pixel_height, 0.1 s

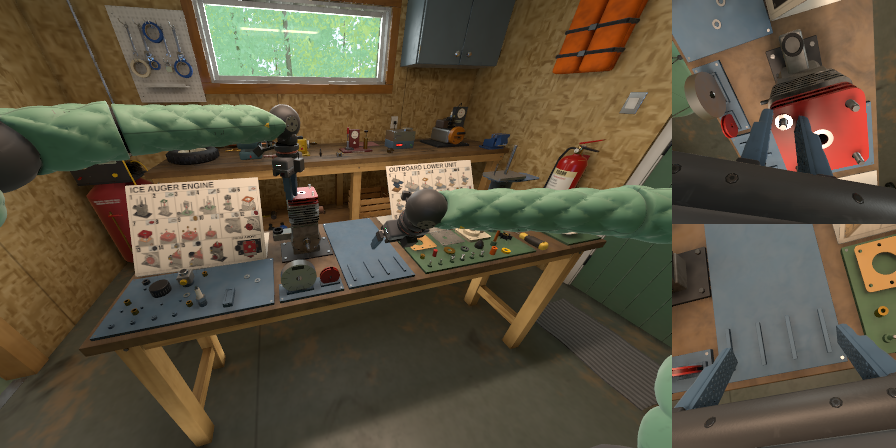R 169 391 562, -14 82 56, 97 0 25, 106. L -141 276 665, 0 100 0, 27 0 96, 25. Base. Camera 517, 0 50 86, 100 0 0

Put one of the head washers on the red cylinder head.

R391241126 L291192244500500500507 B500500500
